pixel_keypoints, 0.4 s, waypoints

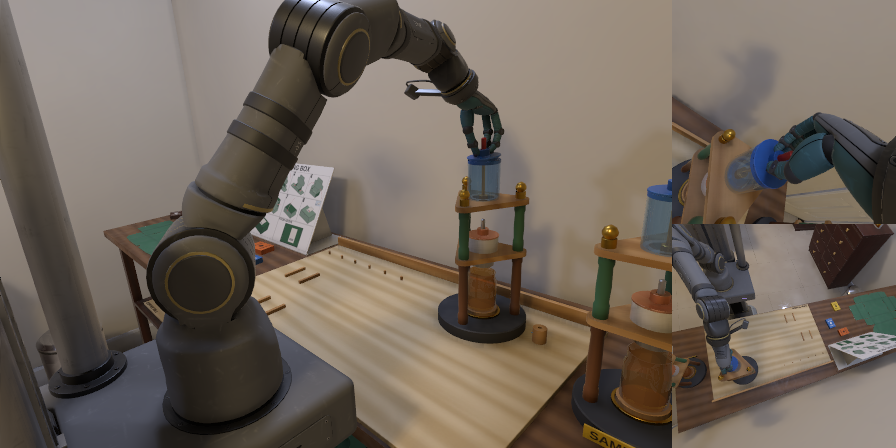R 275 -142 779, 17 95 27, 88 -27 40, 13, tips 14 26 105, 18 51 105, 4 52 105. Base. Camera 492, -8 -95 -30

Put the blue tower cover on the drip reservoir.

R645292500641392505649390499t501511497i500493497m500495498 B500500500
